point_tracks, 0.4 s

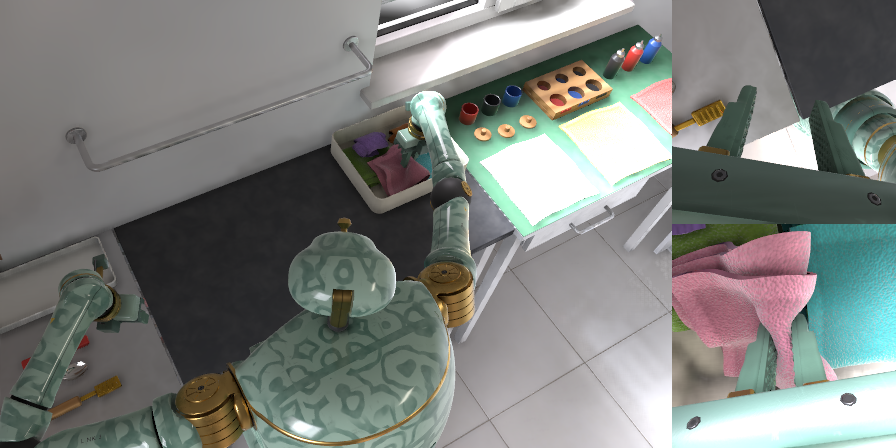R 201 -175 1808, -16 59 79, 87 -30 40, 14. L -424 194 1339, 10 33 94, 99 1 -11, 45. Base. Camera 1451, 6 -56 -83
0: (418.3, 130.3, 1.713)
1: (402.1, 162.0, 1.802)
2: (412.0, 158.9, 1.815)
10: (104.7, 304.5, 1.226)
11: (145.2, 317.2, 1.335)
12: (115.2, 316.5, 1.343)
base: (0.000, 0.000, 0.000)

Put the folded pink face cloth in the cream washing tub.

0: (418.5, 130.1, 1.714)
1: (403.4, 161.5, 1.804)
2: (411.3, 158.9, 1.815)
10: (104.5, 304.6, 1.226)
11: (145.1, 317.3, 1.335)
12: (115.0, 316.6, 1.343)
